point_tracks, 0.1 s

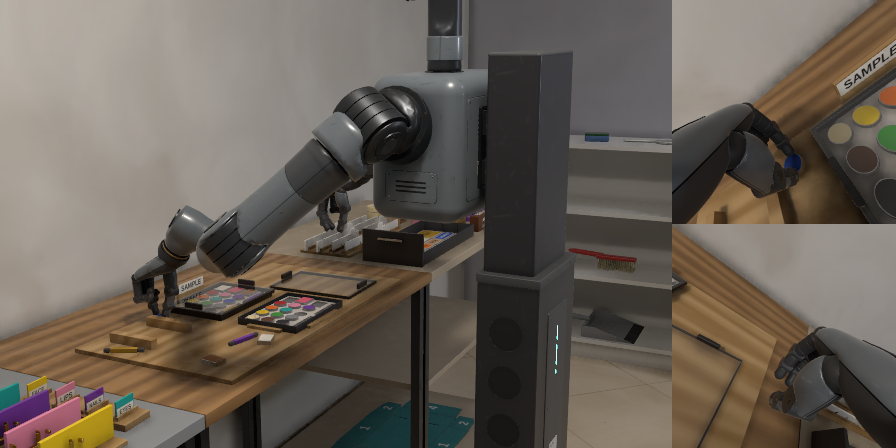R -4 4 2242, 1 98 22, -81 -12 57, 16, tips 17 30 124, 25 63 124, 6 63 124, -13 40 67. L -374 182 1906, 1 98 22, 88 9 -46, 6, tips 17 -30 124, 25 -62 125, 6 -44 75, -13 -40 66. Base. Camera 611, -1 -98 -21
0: (332.9, 176.7, 2.215)
1: (339.3, 225.4, 2.231)
2: (327.6, 223.6, 2.252)
3: (0.017, 0.030, 0.124)
4: (0.025, 0.063, 0.124)
5: (0.006, 0.063, 0.124)
6: (-0.013, 0.040, 0.067)
10: (154.6, 254.2, 1.880)
11: (162.7, 310.2, 1.900)
12: (152.8, 308.4, 1.912)
13: (0.017, -0.030, 0.124)
14: (0.025, -0.062, 0.125)
15: (0.006, -0.044, 0.075)
16: (-0.013, -0.040, 0.066)
base: (0.000, 0.000, 0.000)

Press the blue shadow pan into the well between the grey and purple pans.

0: (332.9, 176.7, 2.215)
1: (339.3, 225.4, 2.231)
2: (327.5, 223.6, 2.252)
3: (0.017, 0.031, 0.124)
6: (-0.013, 0.040, 0.066)
10: (154.7, 255.2, 1.881)
11: (162.8, 311.1, 1.901)
12: (152.8, 309.4, 1.913)
13: (0.017, -0.031, 0.124)
15: (0.006, -0.044, 0.074)
